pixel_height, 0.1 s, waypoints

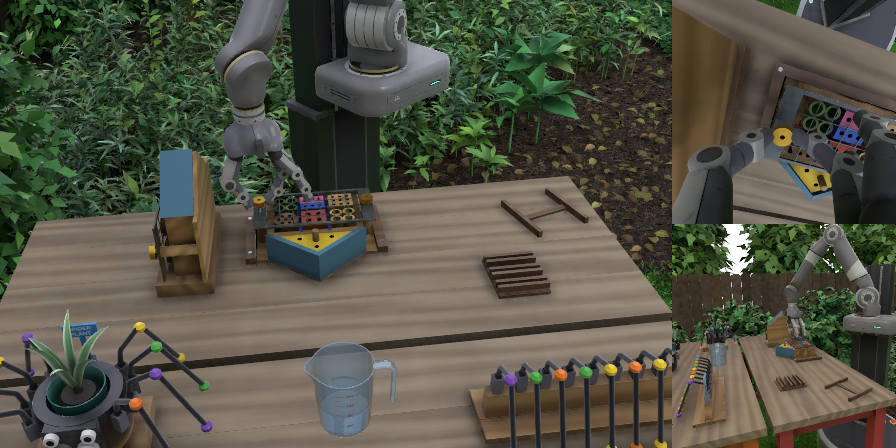R -184 745 1219, 1 100 0, 94 -1 34, 20, tips 0 -25 175, 30 95 176, 0 19 178, -30 95 176. Base. Camera 863, -2 56 83, 100 4 0

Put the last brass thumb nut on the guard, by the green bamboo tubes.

R258197115499500501485t500514495i500500500m500479491r500501500 B500500499
